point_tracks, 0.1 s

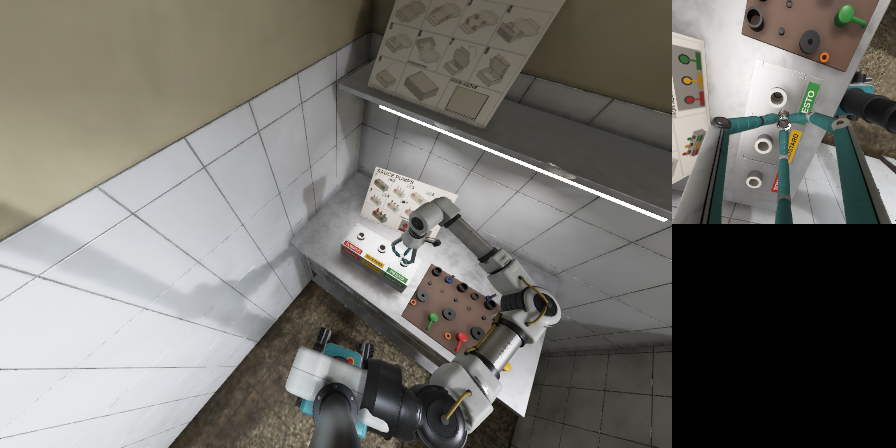R 285 137 956, 1 54 84, -76 55 -34, 18, tips 0 -15 199, 13 7 199, -14 8 199. Base. Camera 1094, -1 -53 -85
0: (409.4, 242.1, 0.855)
1: (404.6, 252.6, 0.963)
2: (398.8, 257.8, 0.950)
3: (0.000, -0.015, 0.199)
4: (0.013, 0.007, 0.199)
5: (-0.014, 0.008, 0.199)
base: (0.000, 0.000, 0.000)

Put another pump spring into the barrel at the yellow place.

0: (396.5, 230.7, 0.880)
1: (392.1, 243.0, 0.986)
2: (388.6, 246.0, 0.978)
3: (0.000, -0.009, 0.197)
4: (0.004, 0.002, 0.196)
5: (-0.004, 0.002, 0.195)
